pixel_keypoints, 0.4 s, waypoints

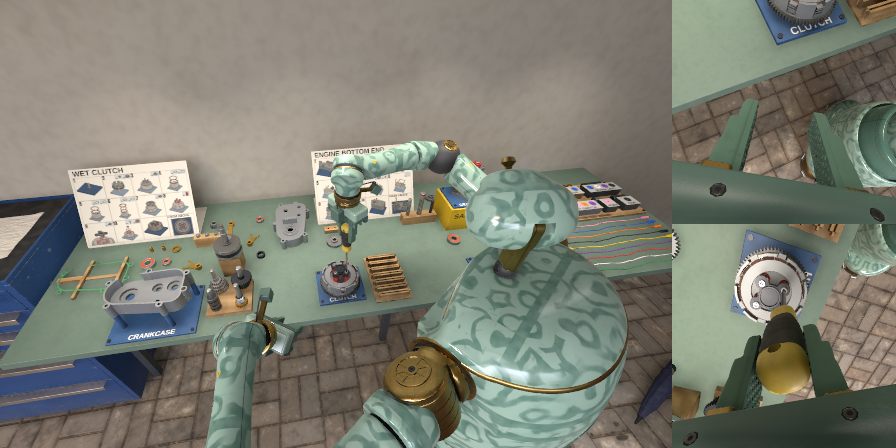R 31 30 873, 1 74 67, 64 51 -57, 32. L -116 251 758, 30 15 94, 90 28 -33, 42. Base. Camera 865, -1 -75 -67

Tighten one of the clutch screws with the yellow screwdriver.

R510466505512508504508523504 L428663500 B500500500
